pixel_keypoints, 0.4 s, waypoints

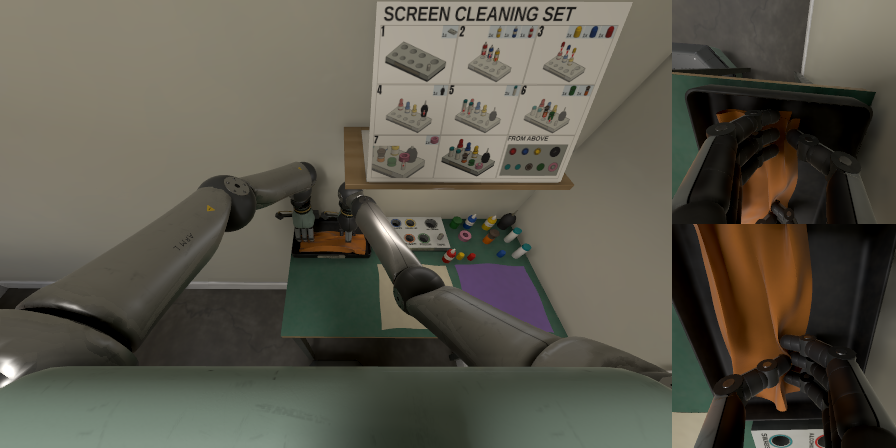R 45 46 909, 0 60 80, 1 -80 60, 0, tips 0 -1 137, 23 6 142, 0 13 145, -23 4 142. L -112 39 913, 0 63 78, 1 -78 63, 6, tips 0 12 142, 23 -13 145, 0 -12 145, -23 -12 145. Base. Head 0 54. Camera 787, 0 -58 -81

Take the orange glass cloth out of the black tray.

R512488498511521498511514498t500494505i500503503m500495501r500504503 L467485498470514493470518501t500493499i500506499m500506499r500506499 B500500500
